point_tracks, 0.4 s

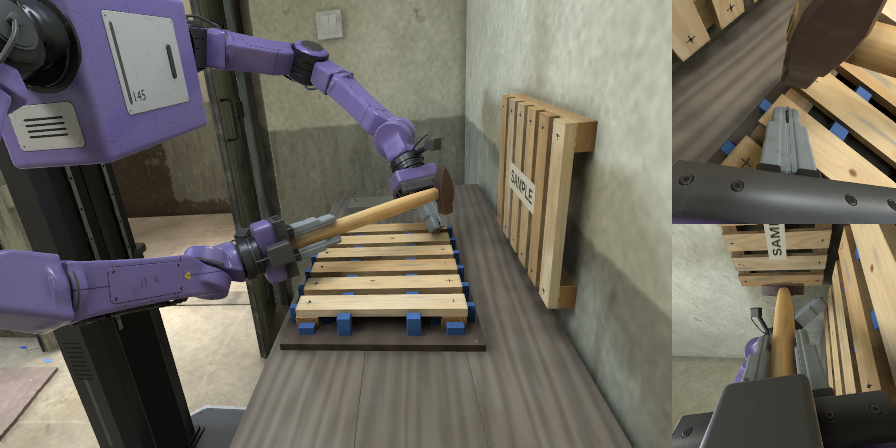R -11 10 712, 91 -32 28, 25 93 26, 25. L 195 2 836, 33 88 -33, -92 22 -32, 1. Base. Camera 1193, -10 -93 -36
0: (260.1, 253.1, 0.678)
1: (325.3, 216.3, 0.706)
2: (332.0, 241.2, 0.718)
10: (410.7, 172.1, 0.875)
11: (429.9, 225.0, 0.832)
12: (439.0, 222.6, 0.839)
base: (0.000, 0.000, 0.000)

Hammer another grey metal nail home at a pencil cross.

0: (260.4, 253.8, 0.679)
1: (326.9, 222.6, 0.709)
2: (330.2, 233.6, 0.714)
10: (410.6, 174.6, 0.878)
11: (429.3, 227.6, 0.834)
12: (439.4, 224.9, 0.841)
